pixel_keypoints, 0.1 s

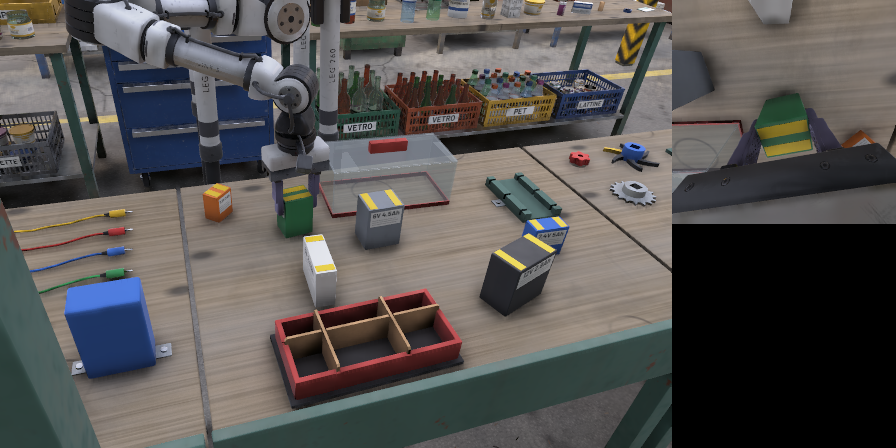R -75 -38 975, -4 80 59, -90 23 -38, 56. Base. Camera 1413, 4 -80 -59

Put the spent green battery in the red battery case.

R459362481475445481442456484
